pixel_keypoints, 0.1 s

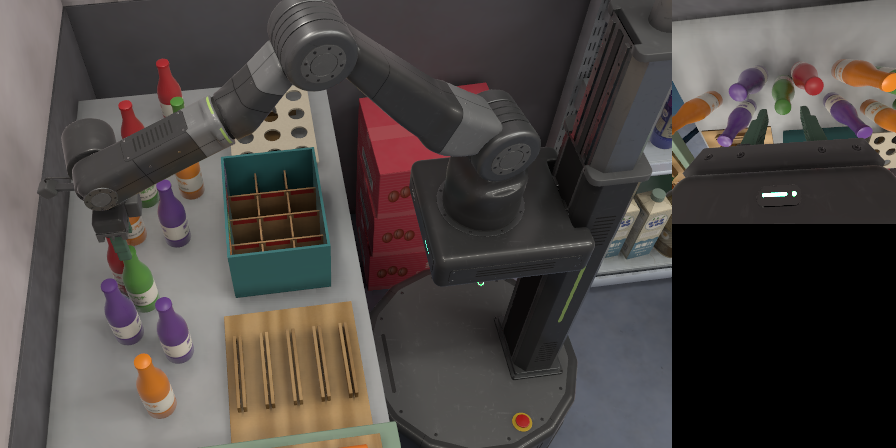R -359 28 1302, 0 61 79, -15 -79 60, 46. Base. Camera 1238, 0 -61 -79

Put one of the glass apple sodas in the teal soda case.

R275467510290557510292510509 B500500500
